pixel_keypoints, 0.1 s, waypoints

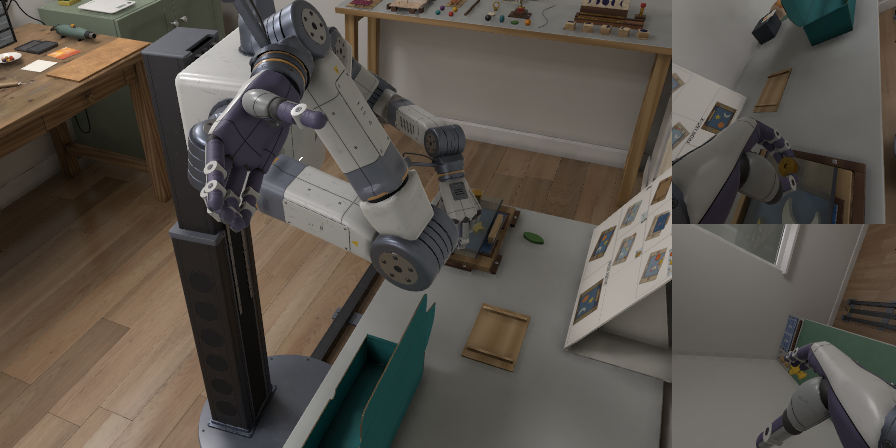R -63 -56 578, 39 49 -78, -76 65 4, 96, tips 15 -12 123, 21 106 124, 4 106 125, -13 107 122, -28 104 102. L 261 35 1441, 3 80 60, -28 -57 77, 19, tips 16 -29 124, 24 -62 125, 6 -63 125, -10 -40 58, -21 -40 53. Base. Camera 940, -3 -81 -59

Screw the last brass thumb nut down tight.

R396337500 L619456501616518495612526505t501481495i498508498m500507497r500499498l500498497 B500500500
